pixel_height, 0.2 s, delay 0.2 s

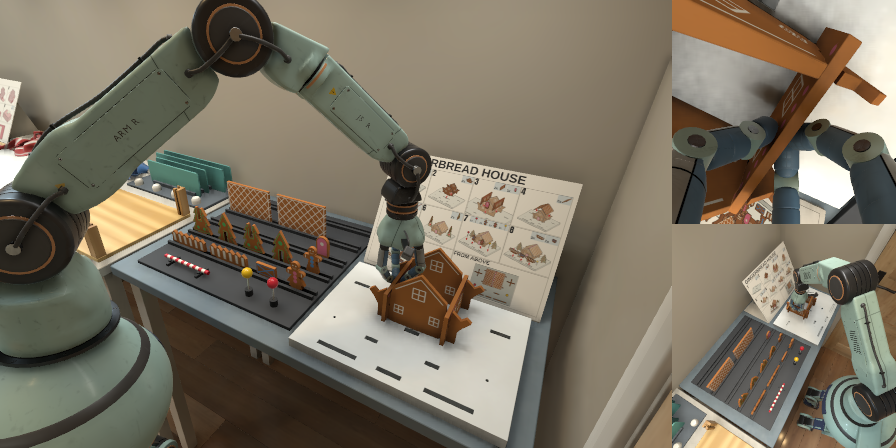R 134 489 648, 3 100 -3, -86 4 50, 4, tips 0 -13 146, 6 6 144, -6 6 143. Base. Camera 573, 0 49 87, 100 -1 0

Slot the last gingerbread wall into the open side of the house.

R397277084500500500496t500501499i499499499m502499499 B500500500
